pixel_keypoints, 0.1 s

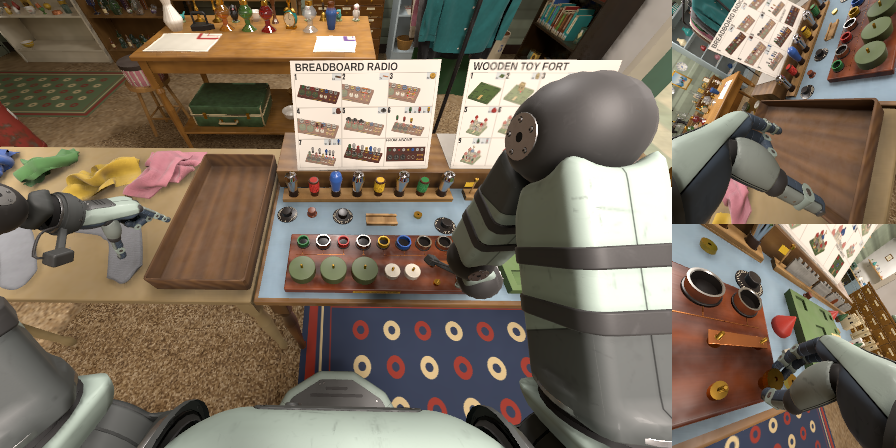R 312 138 627, 0 59 81, 75 -53 39, 20, tips 13 23 105, 20 56 106, 5 55 105, -8 34 55. L -380 23 507, 0 59 81, -52 69 -51, 61, tips 12 11 103, 13 -89 104, 5 -36 62, -9 -34 55. Base. Camera 1397, 0 -59 -80

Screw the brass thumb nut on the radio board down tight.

R648547500622586506627578494t502522492i498490496m499491496r500500498 L265454500289540497328494503t500500500i500499500m500500500r500500500 B500500500
